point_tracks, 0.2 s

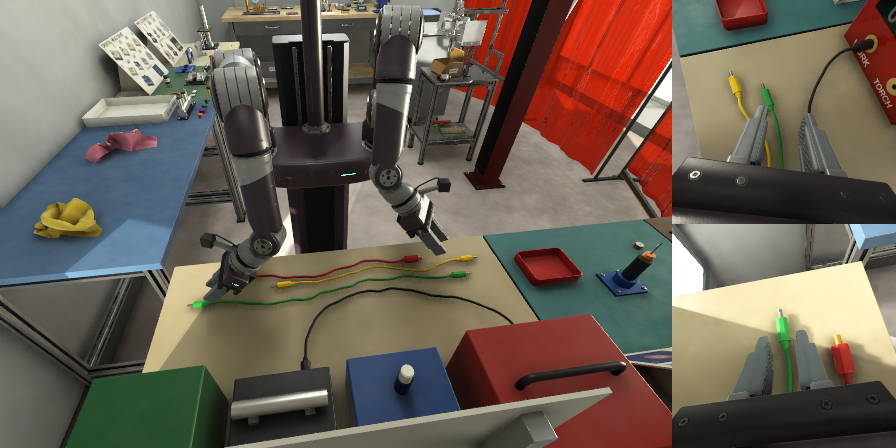R -294 158 747, -69 58 43, -13 -69 71, 28. L 250 46 756, 64 70 32, -34 64 -69, 36. Base. Camera 1538, 0 -73 -68
0: (239.6, 262.8, 0.695)
1: (210.0, 298.1, 0.730)
2: (212.9, 281.2, 0.764)
10: (410.9, 206.7, 0.718)
11: (437.6, 250.3, 0.737)
12: (440.3, 234.6, 0.776)
base: (0.000, 0.000, 0.000)

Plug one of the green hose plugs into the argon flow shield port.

0: (233.0, 267.7, 0.702)
1: (203.4, 302.4, 0.736)
2: (206.7, 285.6, 0.770)
10: (410.7, 206.8, 0.717)
11: (437.4, 250.4, 0.737)
12: (440.1, 234.6, 0.776)
